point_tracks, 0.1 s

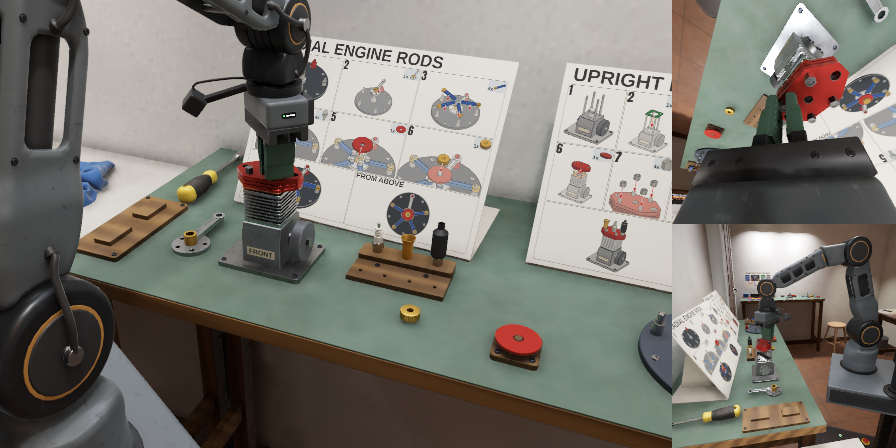R -79 -77 825, -2 87 48, -43 -45 79, 9. Base. Camera 488, 2 -88 -48
0: (273.3, 76.4, 0.767)
1: (279.5, 169.7, 0.814)
2: (271.9, 161.5, 0.837)
base: (0.000, 0.000, 0.000)

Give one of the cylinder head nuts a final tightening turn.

0: (272.9, 76.5, 0.767)
1: (274.6, 169.6, 0.814)
2: (276.4, 161.7, 0.837)
